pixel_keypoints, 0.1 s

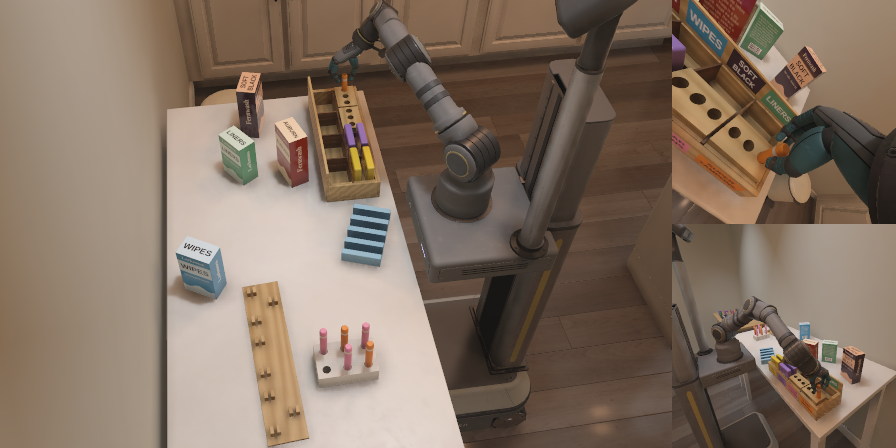R 23 -416 2006, 0 64 77, -99 11 -9, 25, tips 13 21 105, 18 58 105, 3 58 105. Base. Camera 1373, 1 -65 -76

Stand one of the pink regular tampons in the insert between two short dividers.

R508226498517277498498280497t500499500i500501500m500501500 B500500500
